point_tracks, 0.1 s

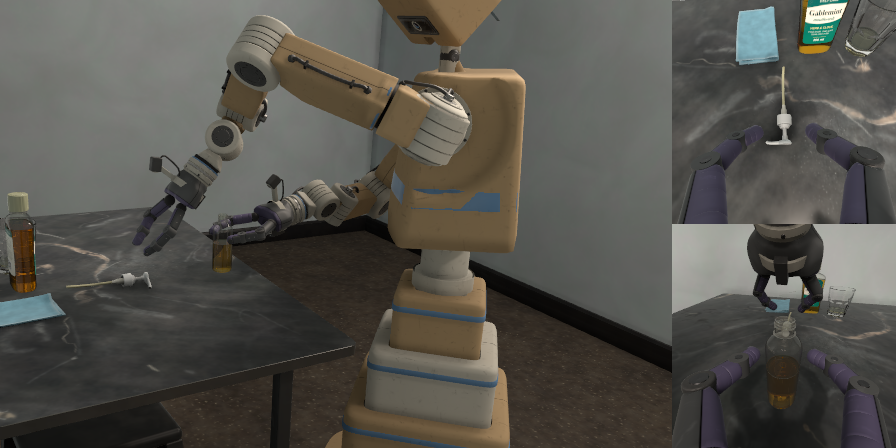R -215 20 1319, -77 30 -57, -64 -25 73, 50, tips 0 -34 146, 0 33 147. L -343 35 1220, -58 80 -14, -54 -26 80, 44, tips 0 31 146, 0 -30 146. Camera 460, 6 -96 -27
0: (274.6, 215.0, 1.387)
1: (233.5, 238.0, 1.294)
2: (214.9, 228.8, 1.345)
3: (0.000, -0.034, 0.146)
4: (0.000, 0.033, 0.147)
10: (185.1, 189.2, 1.237)
11: (138.4, 237.4, 1.246)
12: (149.7, 247.4, 1.195)
13: (0.000, 0.031, 0.146)
14: (0.000, -0.030, 0.146)

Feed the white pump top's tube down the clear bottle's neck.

0: (274.9, 215.0, 1.386)
1: (232.7, 237.5, 1.296)
2: (216.2, 229.2, 1.341)
3: (0.000, -0.029, 0.146)
4: (0.000, 0.028, 0.147)
10: (180.6, 201.2, 1.238)
11: (134.5, 249.7, 1.244)
12: (144.3, 259.0, 1.199)
13: (0.000, 0.025, 0.145)
14: (0.000, -0.021, 0.144)
